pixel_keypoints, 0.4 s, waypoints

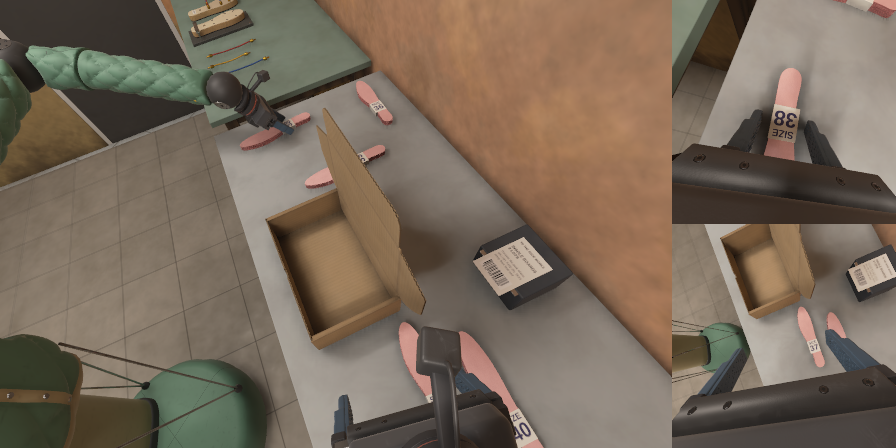R 68 174 325, 1 8 100, 96 -26 1, 110. L -157 -307 972, 61 17 77, 46 72 -52, 60. Base. Camera 658, -13 -52 -84

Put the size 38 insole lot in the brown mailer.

R602868501 L418324502451356512446344492 B500500500
